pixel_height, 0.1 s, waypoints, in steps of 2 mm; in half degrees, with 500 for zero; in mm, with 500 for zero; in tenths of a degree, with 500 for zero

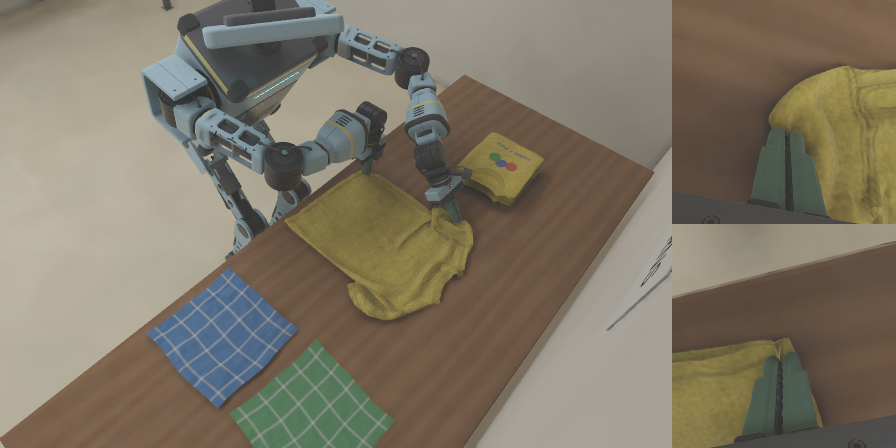R 138 1108 1066, 3 100 -2, 67 -1 74, 2. L 393 1104 880, 47 77 -44, -67 -1 -74, 2. Base. Camera 1903, 3 79 61, 100 -4 0

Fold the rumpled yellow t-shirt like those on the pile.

R365170395499500500498 L455218398501500501501 B500500500
